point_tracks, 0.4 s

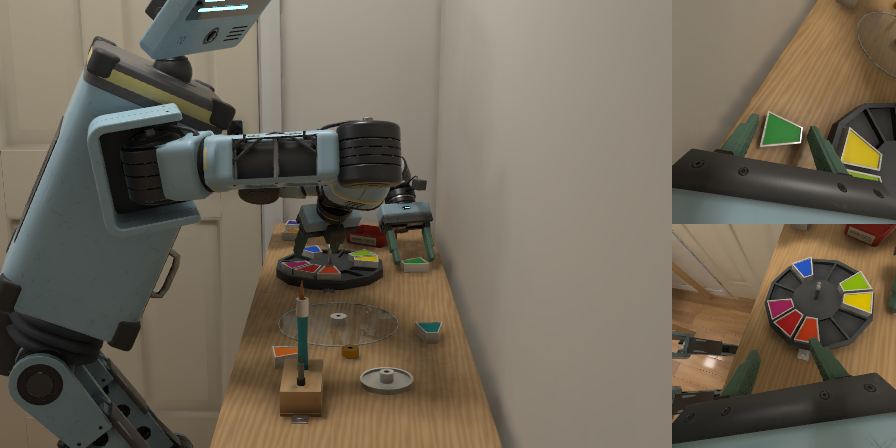R -38 47 1856, -26 59 76, 91 -11 40, 68. L 168 71 2029, 18 90 -41, -96 8 -26, 68. Base. Camera 621, 0 -97 -26
0: (331.2, 210.3, 1.764)
1: (295.0, 249.7, 1.838)
2: (335.8, 244.2, 1.873)
10: (401.3, 206.3, 2.078)
11: (393.6, 257.4, 2.018)
12: (431.8, 253.9, 2.040)
base: (0.000, 0.000, 0.000)

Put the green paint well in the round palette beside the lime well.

0: (331.0, 210.2, 1.764)
1: (294.9, 249.6, 1.838)
2: (335.6, 244.0, 1.873)
10: (401.2, 208.5, 2.079)
11: (393.5, 259.6, 2.019)
12: (431.7, 256.1, 2.042)
